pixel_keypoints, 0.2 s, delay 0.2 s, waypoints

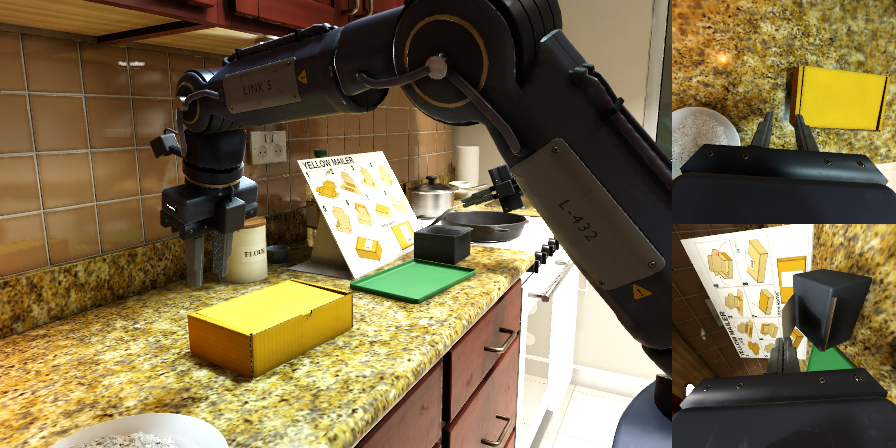R 324 -54 1283, -88 33 33, 34 94 -3, 0. L -166 60 672, -16 88 45, 63 -26 73, 30. Base. Camera 341, -2 -98 -19

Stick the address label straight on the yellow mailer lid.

R665426447614449448615457449 L376441500 B499500500
